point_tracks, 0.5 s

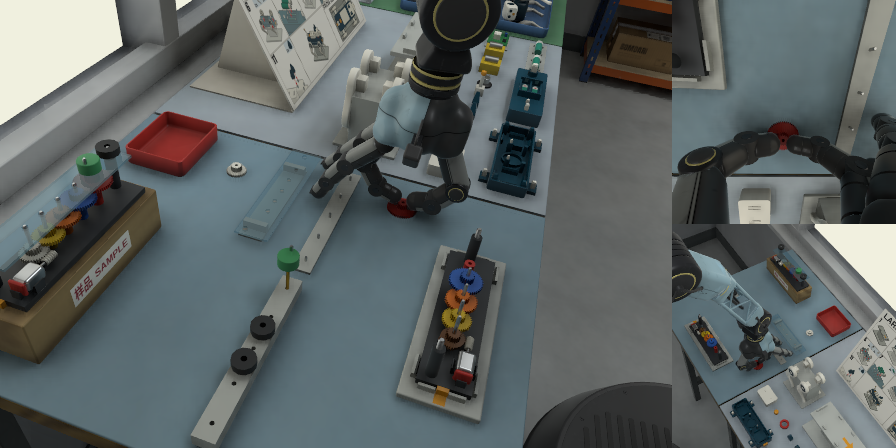R 90 -30 785, -12 73 67, -94 -30 16, 6, tips 0 -17 158, 30 110 168, 0 13 160, -30 116 164. Camera 502, 8 -75 -66
0: (421.2, 126.3, 0.704)
1: (410.8, 203.8, 0.783)
2: (392.2, 198.1, 0.787)
3: (0.000, -0.017, 0.158)
4: (0.030, 0.110, 0.168)
5: (0.000, 0.013, 0.160)
6: (-0.030, 0.116, 0.164)

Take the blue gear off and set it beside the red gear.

0: (421.3, 126.3, 0.705)
1: (413.5, 204.6, 0.782)
2: (389.6, 197.1, 0.788)
3: (0.000, -0.020, 0.158)
4: (0.030, 0.121, 0.160)
5: (0.000, 0.017, 0.160)
6: (-0.030, 0.122, 0.159)
